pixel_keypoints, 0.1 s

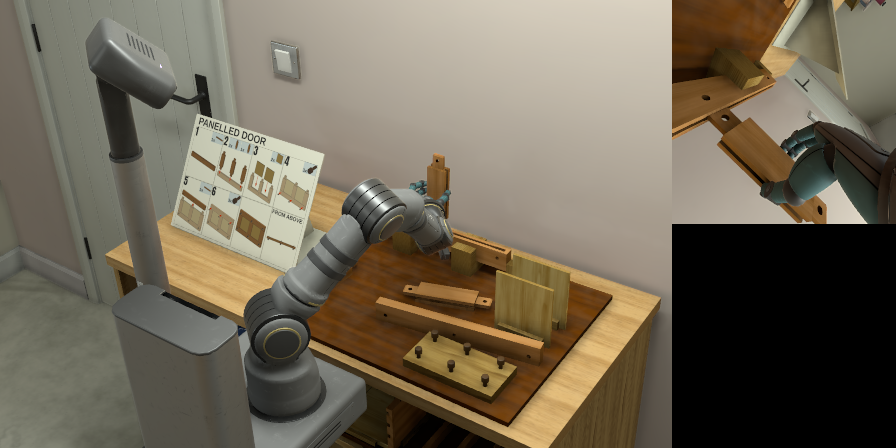R 216 -72 2096, 59 -41 70, -81 -28 52, 36, tips 13 13 104, 19 62 106, 4 62 105. Base. Camera 1269, -6 -84 -54

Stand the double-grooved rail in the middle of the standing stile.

R570482499607453501591446498t502526493i500486497m500487496 B500500500
